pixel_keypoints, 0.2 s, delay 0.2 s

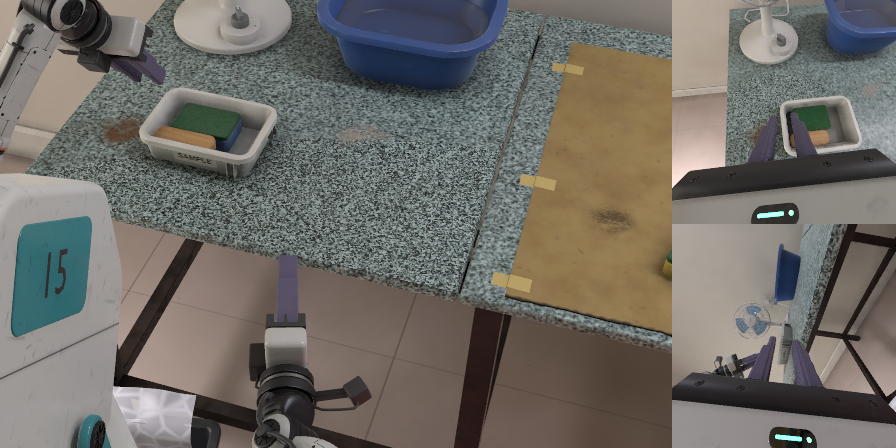R -62 67 1297, -2 -70 71, -1 71 70, 31. L -281 -224 1481, 27 21 94, 94 14 -30, 26. Camera 1004, 0 -71 -70

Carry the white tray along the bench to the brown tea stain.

R451684500 L263216477318267479291262479
